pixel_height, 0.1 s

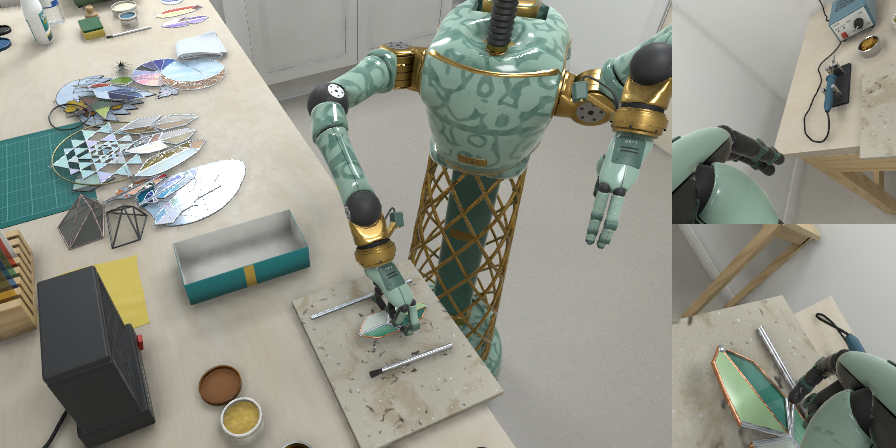R 74 755 536, -10 99 -7, 55 0 -84, 29, tips 13 12 92, 13 68 92, 5 38 53. L 345 525 544, 0 100 0, 36 0 93, 81, tips 13 10 103, 18 -89 104, 3 -89 105. Camera 791, -2 70 71, 100 3 0

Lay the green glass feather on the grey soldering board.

R390324024500500500485t500511498i501488497 L596213266
